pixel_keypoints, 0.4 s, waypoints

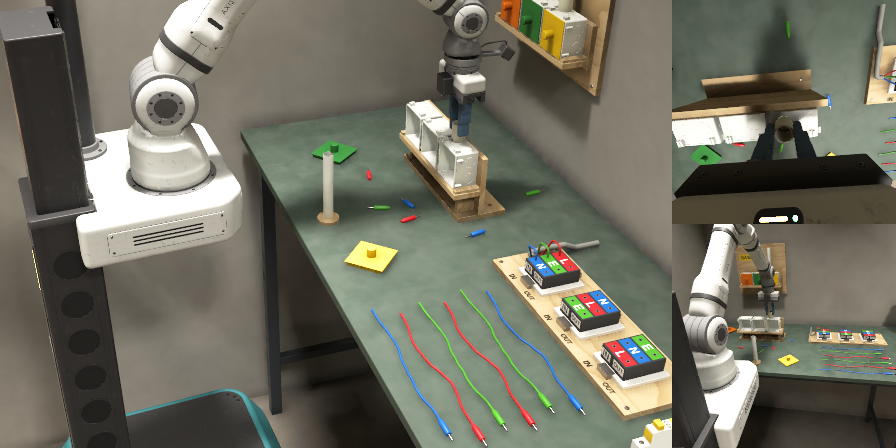R 239 -190 1865, 2 84 54, 32 51 -80, 26. Base. Camera 1015, 0 -84 -54

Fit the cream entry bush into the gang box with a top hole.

R624273503616352501625365504 B501500500
